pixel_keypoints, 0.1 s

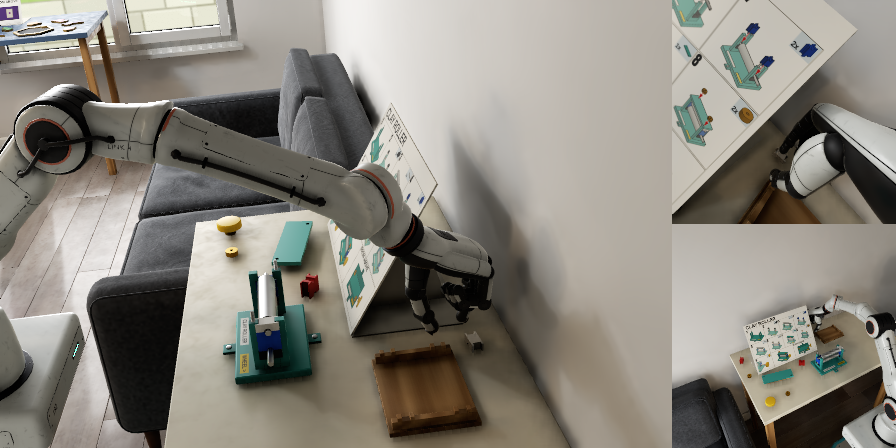R 177 146 1167, 11 87 48, 91 -28 31, 18, tips 22 38 176, 22 92 178, 9 62 105, -14 57 94, -30 55 84. Base. Camera 730, -8 -89 -45

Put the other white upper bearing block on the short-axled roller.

R617541507612641508631633504t500502501i500498500m499500500r499500500l500500500 B500500500
